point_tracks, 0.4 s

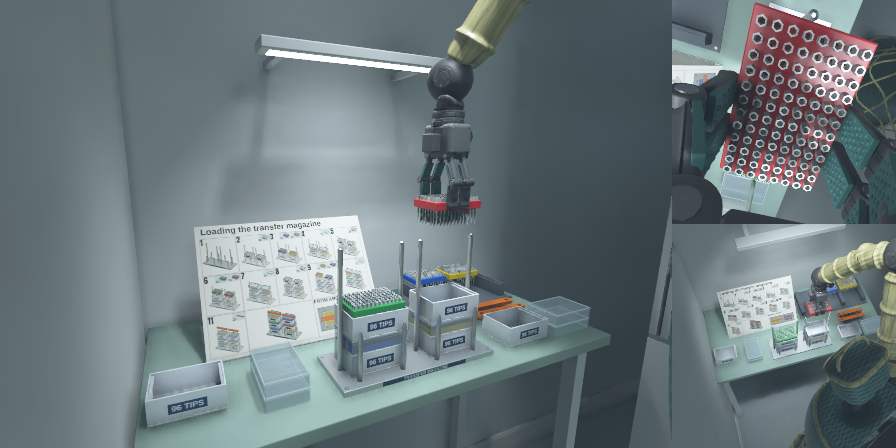R 222 -53 758, 0 98 20, 41 18 -90, 73. Base. Camera 423, 0 -98 -18
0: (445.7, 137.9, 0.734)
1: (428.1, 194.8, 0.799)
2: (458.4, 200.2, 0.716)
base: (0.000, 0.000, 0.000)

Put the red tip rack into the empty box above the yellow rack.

0: (445.9, 143.6, 0.734)
1: (430.3, 200.6, 0.793)
2: (456.8, 205.5, 0.720)
